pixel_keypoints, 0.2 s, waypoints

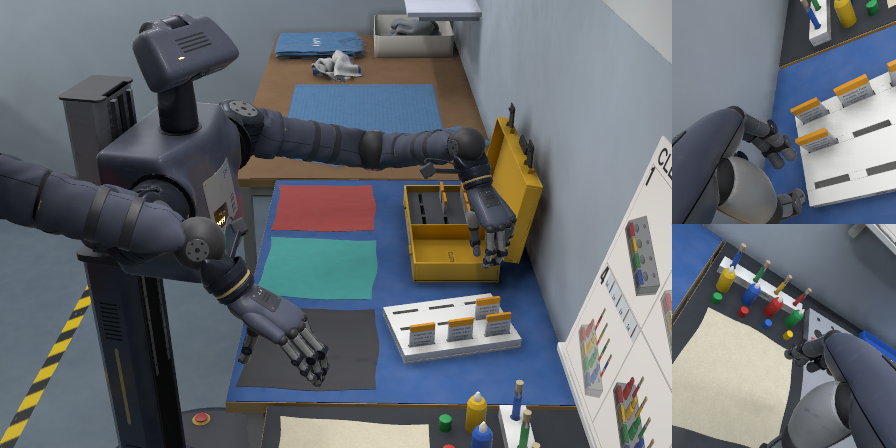R -78 202 1164, 1 88 48, 97 11 -22, 96, tips 15 -12 123, 21 106 124, 4 106 125, -13 107 122, -28 104 102. L 292 63 1586, 1 88 48, -43 -43 79, 27, tips 15 -26 124, 24 -68 125, 7 -68 125, -10 -40 66, -22 -39 59. Base. Camera 946, -1 -88 -48

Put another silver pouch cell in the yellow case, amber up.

R442602500 L657508471645578475659599470t500501501i500499500m500500500r500500499l500500500 B500500499
